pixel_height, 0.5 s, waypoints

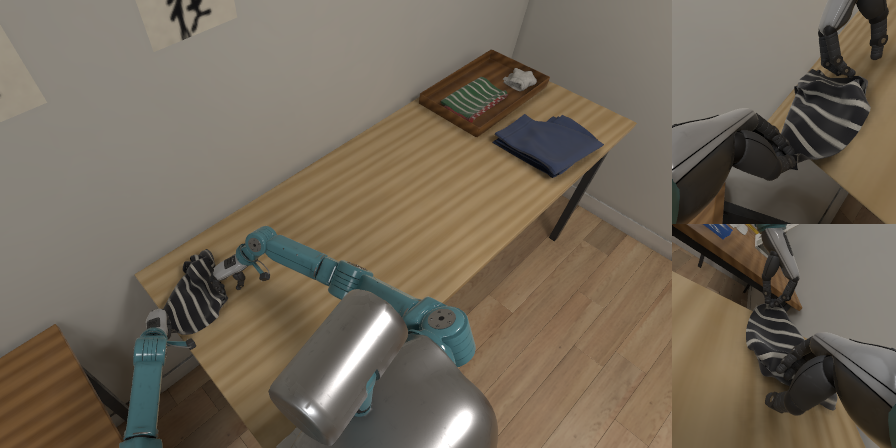R -337 1187 719, -9 100 -1, -98 -9 -16, 32, tips 15 23 125, 21 70 126, 4 71 125. L -490 1183 578, -8 98 19, 39 20 -90, 0, tips 15 -44 122, 21 -57 125, 4 -54 123. Base. Camera 1223, -1 78 63, 100 2 0

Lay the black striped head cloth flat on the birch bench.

R230291014500500498499t500500500i500500500m500500500 L167330041t502487495i499511496m500502499
